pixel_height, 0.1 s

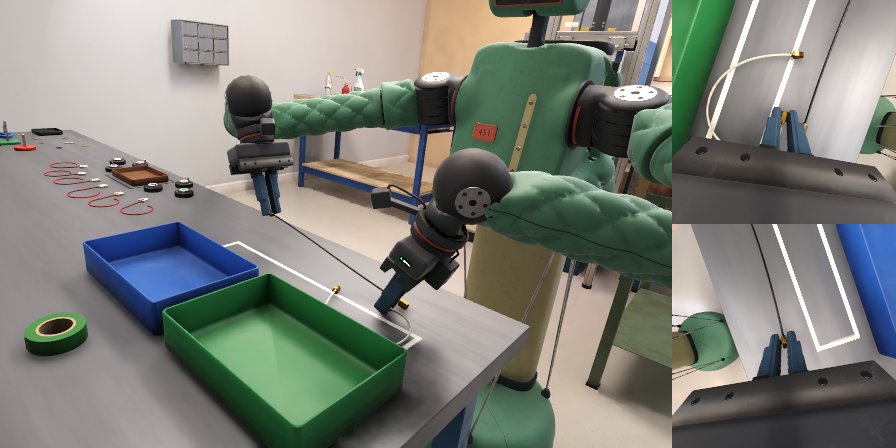R -105 259 786, 26 91 -33, -79 0 -62, 10. L 94 309 549, -34 90 26, 59 -1 81, 10. Camera 329, 2 34 94, 100 -7 0

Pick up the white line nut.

R270207070500500500490 L386300021500500500490
